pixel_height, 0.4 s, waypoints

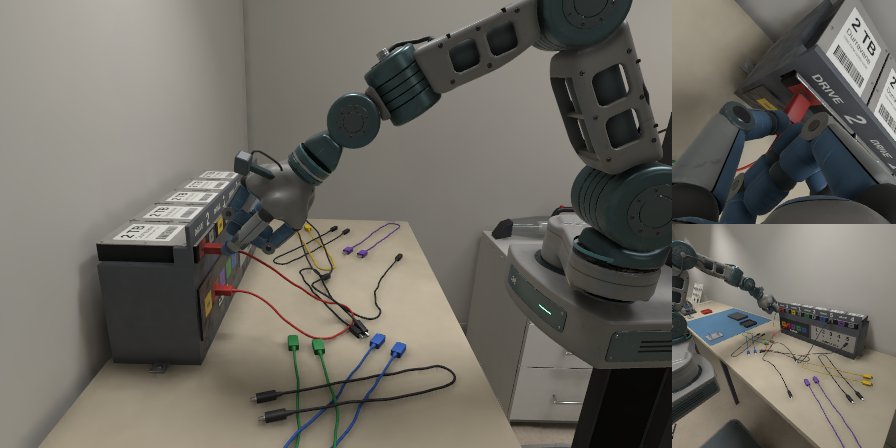R -151 242 588, -68 73 5, 3 -5 100, 0, tips 0 -6 155, -23 0 95, 0 12 157, 16 0 125. Base. Camera 434, 1 33 95, 100 -3 0

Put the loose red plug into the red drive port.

R221243194500500501500t500514491i499500503m500479487r504500495 B500500500
